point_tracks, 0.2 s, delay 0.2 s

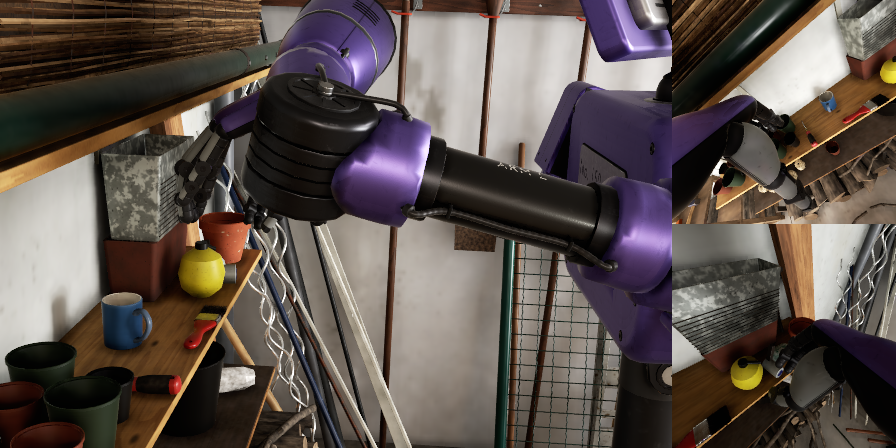R -180 -10 1924, -45 89 -11, -49 -14 86, 48, tips 26 41 218, 41 114 220, 11 115 219, -17 70 115, -37 68 105. L -131 -24 1300, -4 97 25, 100 5 -6, 168, tips 26 18 216, 37 -182 218, 7 -183 219, -22 -184 213, -49 -181 180. Camera 657, 3 -97 -25
0: (283.0, 174.8, 1.938)
1: (266.0, 220.6, 1.895)
2: (254.4, 216.8, 1.953)
3: (0.026, 0.041, 0.218)
4: (0.041, 0.114, 0.220)
5: (0.011, 0.115, 0.219)
6: (-0.017, 0.070, 0.115)
7: (-0.037, 0.068, 0.105)
10: (255.3, 134.7, 1.269)
11: (312.0, 211.4, 1.294)
12: (197.2, 205.2, 1.305)
13: (0.026, 0.018, 0.216)
14: (0.037, -0.182, 0.218)
15: (0.007, -0.183, 0.219)
16: (-0.022, -0.184, 0.213)
17: (-0.049, -0.181, 0.180)

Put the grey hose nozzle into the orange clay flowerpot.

0: (257.9, 180.2, 1.972)
1: (232.6, 221.9, 1.938)
2: (230.3, 220.4, 1.991)
3: (0.027, 0.051, 0.218)
4: (0.042, 0.113, 0.220)
5: (0.012, 0.114, 0.219)
6: (-0.017, 0.070, 0.116)
7: (-0.037, 0.068, 0.104)
10: (255.0, 134.7, 1.270)
11: (312.0, 211.2, 1.294)
12: (197.2, 205.4, 1.306)
